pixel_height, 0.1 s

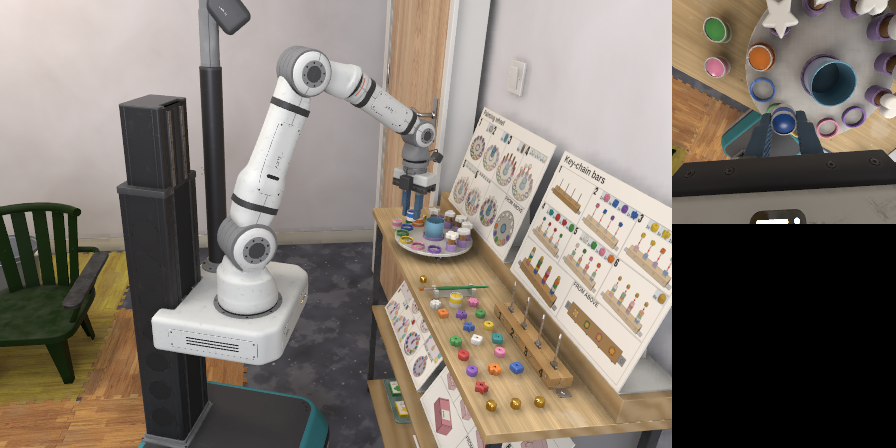R 221 560 1345, 0 100 -1, 70 -1 -71, 27. Base. Camera 655, 1 41 91, 100 -2 0

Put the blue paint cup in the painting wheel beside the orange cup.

R408208094501500500497 B500500500
